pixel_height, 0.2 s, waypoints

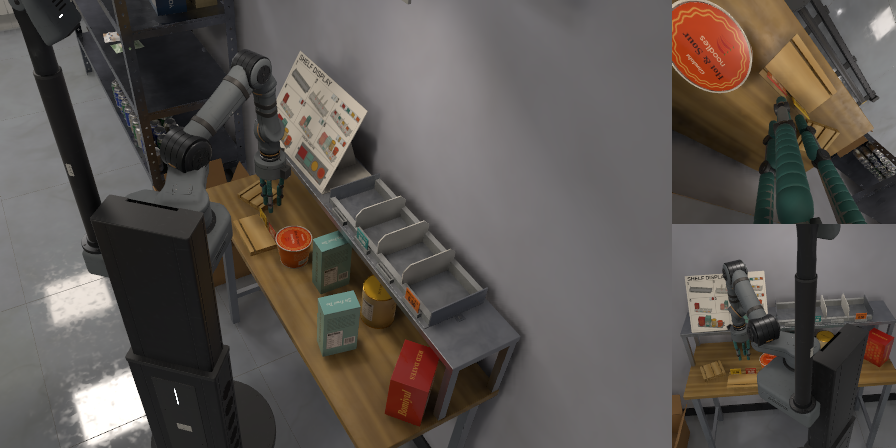R -165 1369 1554, -1 100 -1, -89 -1 -45, 36. Base. Camera 1512, 2 68 73, 100 -4 0

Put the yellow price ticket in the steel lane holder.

R264203114501500499500 B500500500
